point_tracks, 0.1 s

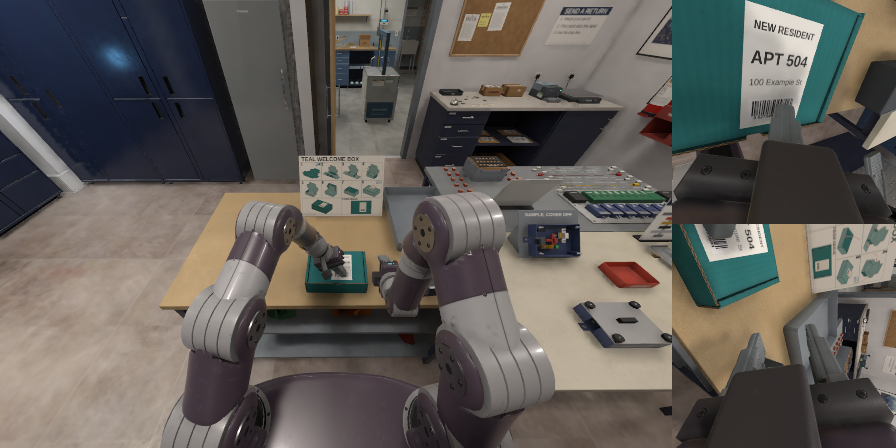R 151 140 731, 0 -16 99, 0 -99 -16, 50. L 25 177 819, 50 61 62, 87 -35 -36, 0. Base. Camera 1645, 0 -72 -69
0: (390.1, 281.4, 0.612)
1: (380.8, 276.1, 0.737)
2: (381.7, 255.6, 0.725)
10: (324.4, 254.3, 0.745)
11: (344.2, 270.6, 0.816)
12: (339.4, 272.1, 0.823)
base: (0.000, 0.000, 0.000)

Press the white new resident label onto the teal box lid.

0: (390.3, 281.5, 0.612)
1: (381.0, 276.1, 0.736)
2: (381.8, 255.6, 0.725)
10: (317.7, 249.1, 0.720)
11: (343.2, 264.6, 0.786)
12: (328.4, 269.1, 0.806)
